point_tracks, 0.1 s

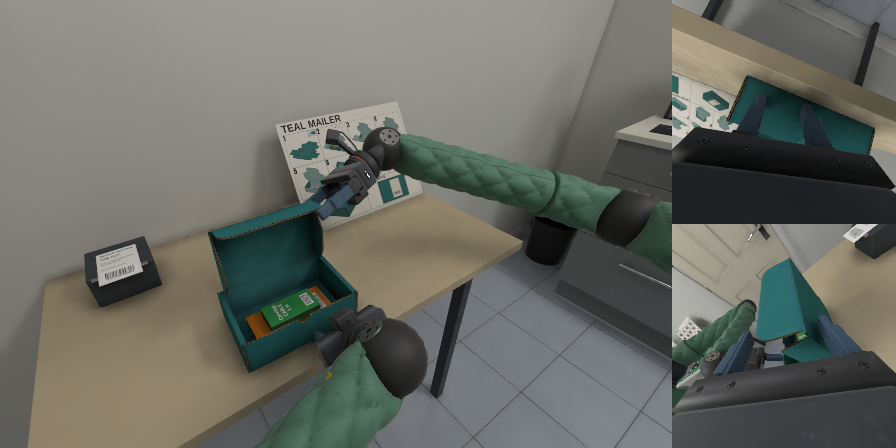R -44 -21 602, -68 63 -37, -48 -1 88, 90. L -5 185 589, -33 13 94, -82 45 -35, 48. Base. Camera 504, -2 -84 -54
0: (354.6, 173.0, 0.646)
1: (324.8, 210.7, 0.554)
2: (299.3, 211.7, 0.650)
10: (359.2, 340.9, 0.477)
11: (316.3, 338.3, 0.577)
12: (347.9, 316.7, 0.601)
base: (0.000, 0.000, 0.000)

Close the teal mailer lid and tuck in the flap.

0: (361.8, 180.7, 0.635)
1: (332.9, 220.3, 0.542)
2: (306.3, 221.3, 0.639)
10: (359.2, 340.9, 0.477)
11: (316.4, 338.3, 0.577)
12: (348.0, 316.7, 0.601)
